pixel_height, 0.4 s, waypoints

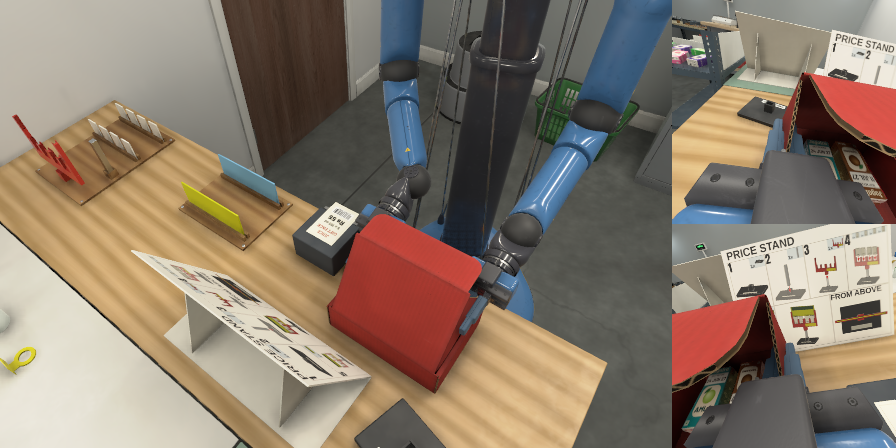R -12 766 554, -59 25 -76, -79 1 62, 7. L 173 764 409, -62 21 -75, -77 1 64, 7. Base. Camera 905, -5 76 65, 100 7 0

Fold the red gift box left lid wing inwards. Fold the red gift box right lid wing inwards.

R358264120485499513501 L461323121488495510520 B500500501
